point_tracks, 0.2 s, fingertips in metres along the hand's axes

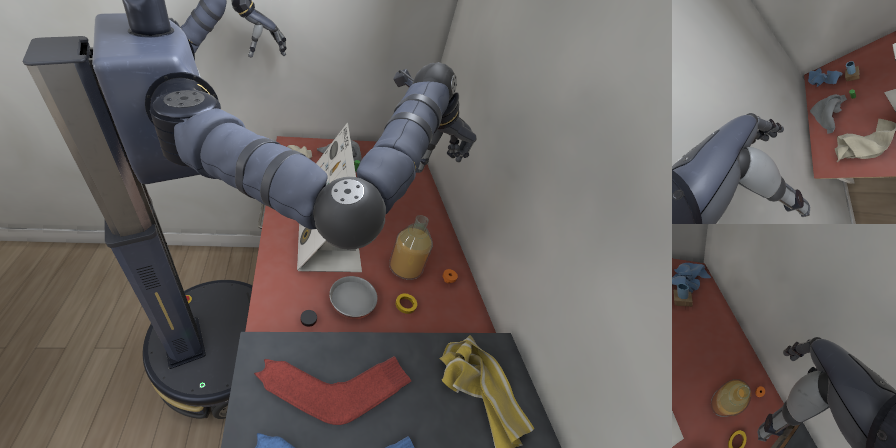R 235 -143 791, -8 72 69, 84 -32 44, 96, tips 15 -12 123, 23 106 124, 6 106 125, -10 40 66, -21 39 60. L -241 -601 1218, -8 72 69, -90 24 -36, 96, tips 15 12 123, 21 -106 124, 4 -106 125, -13 -107 122, -28 -104 102. Base. Camera 1572, 8 -72 -69
0: (454.6, 110.6, 0.709)
1: (419.2, 166.6, 0.766)
2: (455.4, 154.3, 0.817)
3 thumb: (0.015, -0.012, 0.123)
4 index: (0.023, 0.106, 0.124)
5 middle: (0.006, 0.106, 0.125)
6 ring: (-0.010, 0.040, 0.066)
7 little: (-0.021, 0.039, 0.060)
10: (264.5, 13.0, 1.136)
11: (250.1, 52.9, 1.197)
12: (282.2, 50.9, 1.239)
13 thumb: (0.015, 0.012, 0.123)
14 index: (0.021, -0.106, 0.124)
15 middle: (0.004, -0.106, 0.125)
16 ring: (-0.013, -0.107, 0.122)
17 little: (-0.028, -0.104, 0.102)
base: (0.000, 0.000, 0.000)

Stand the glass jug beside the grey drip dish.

0: (451.6, 119.7, 0.723)
1: (417.0, 174.0, 0.780)
2: (452.7, 161.5, 0.831)
5 middle: (0.005, 0.106, 0.125)
10: (265.0, 19.8, 1.150)
11: (250.7, 58.9, 1.211)
12: (282.4, 56.7, 1.253)
